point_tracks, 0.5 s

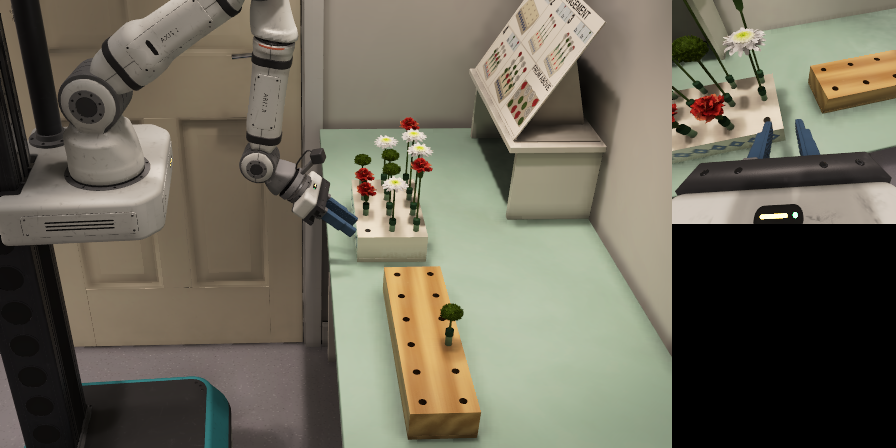R 28 1 1614, 79 56 26, -9 53 -84, 32. Base. Camera 1750, 2 -85 -53
0: (301.2, 189.7, 1.583)
1: (349.8, 216.8, 1.636)
2: (347.8, 230.3, 1.592)
base: (0.000, 0.000, 0.000)

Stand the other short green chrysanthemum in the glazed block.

0: (319.8, 215.5, 1.478)
1: (371.0, 244.3, 1.530)
2: (368.8, 259.7, 1.486)
